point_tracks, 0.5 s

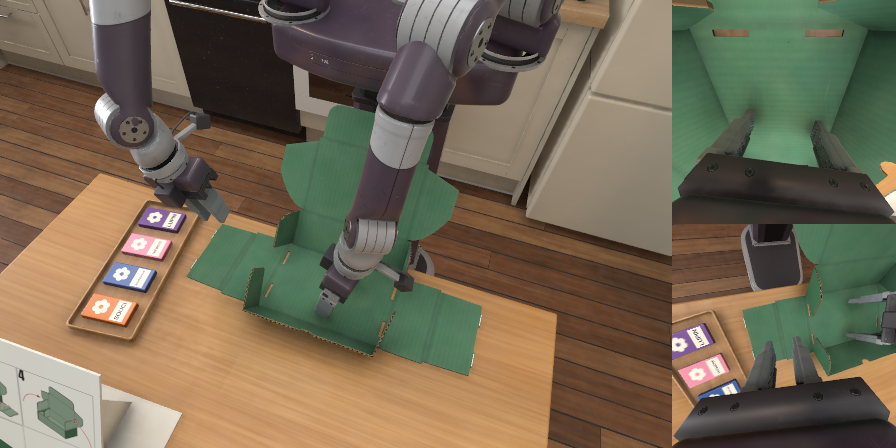R -211 -21 790, 32 53 78, 90 10 -43, 26. L 0 123 831, -22 51 83, -51 66 -55, 79. Base. Camera 741, 1 -63 -78
0: (170.8, 166.8, 0.696)
1: (202.1, 209.5, 0.800)
2: (223.0, 211.8, 0.780)
10: (351.4, 261.6, 0.731)
11: (320.5, 312.0, 0.804)
12: (348.6, 271.3, 0.858)
base: (0.000, 0.000, 0.000)

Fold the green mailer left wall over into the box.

0: (138.8, 165.2, 0.738)
1: (178.3, 211.0, 0.833)
2: (196.1, 210.3, 0.808)
10: (351.0, 263.7, 0.737)
11: (319.7, 313.6, 0.809)
12: (347.8, 272.9, 0.864)
